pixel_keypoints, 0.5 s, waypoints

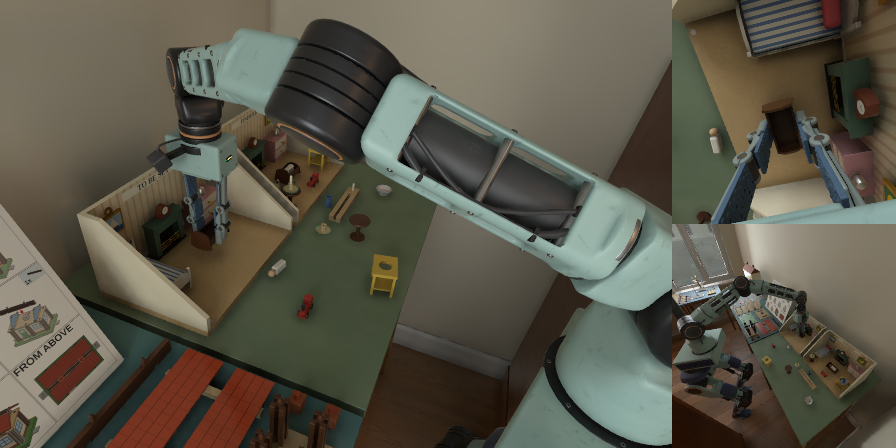R -229 7 786, -9 81 58, -94 -26 22, 33. Base. Camera 557, 10 -81 -58

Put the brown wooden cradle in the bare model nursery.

R368420503386512503363502503 B500500500
